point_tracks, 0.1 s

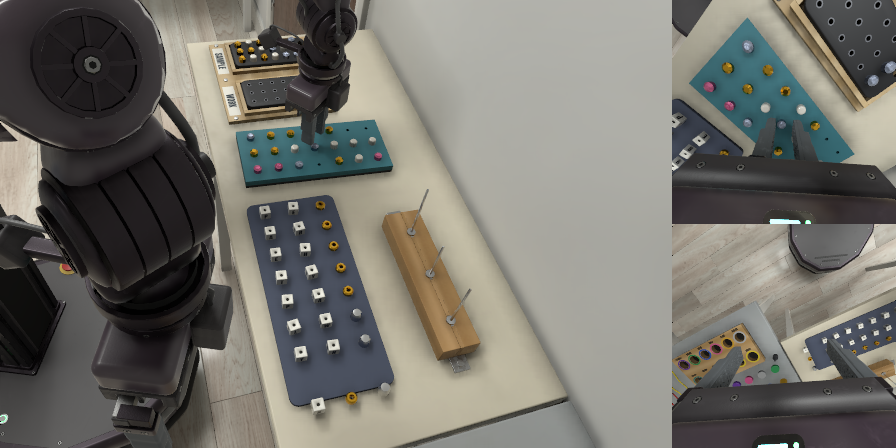R -127 113 442, -12 59 80, 8 -80 60, 110. L -37 -152 910, -12 59 80, 51 -66 56, 21. Base. Camera 693, 12 -59 -80
0: (154.7, 290.5, 0.346)
1: (153.0, 448.5, 0.403)
2: (195.0, 292.8, 0.481)
10: (319.3, 71.4, 0.813)
11: (318.9, 123.3, 0.921)
12: (305.4, 137.4, 0.898)
base: (0.000, 0.000, 0.000)

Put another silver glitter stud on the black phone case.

0: (154.4, 290.4, 0.346)
1: (152.8, 448.3, 0.404)
2: (194.8, 292.7, 0.481)
10: (319.3, 73.5, 0.811)
11: (318.9, 125.4, 0.919)
12: (305.4, 139.6, 0.896)
